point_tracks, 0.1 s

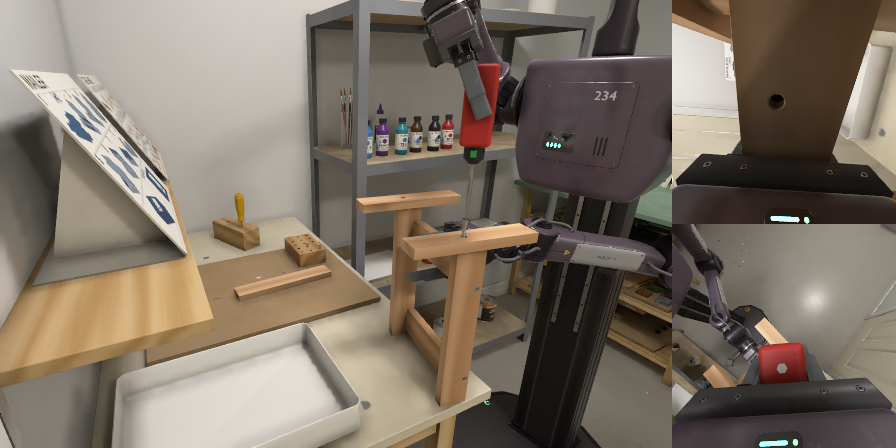R 203 -161 528, 39 90 18, -38 34 -86, 42. L 147 66 704, -94 14 -31, 2 93 36, 59. Base. Camera 574, -1 -93 -36
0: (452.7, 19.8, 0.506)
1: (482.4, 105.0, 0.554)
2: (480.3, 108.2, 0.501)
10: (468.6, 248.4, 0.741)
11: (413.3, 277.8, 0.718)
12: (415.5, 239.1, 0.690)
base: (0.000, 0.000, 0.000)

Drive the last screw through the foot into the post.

0: (451.9, 23.4, 0.508)
1: (481.4, 108.2, 0.552)
2: (479.6, 111.1, 0.508)
10: (467.8, 252.1, 0.746)
11: (413.4, 279.2, 0.720)
12: (414.9, 245.4, 0.697)
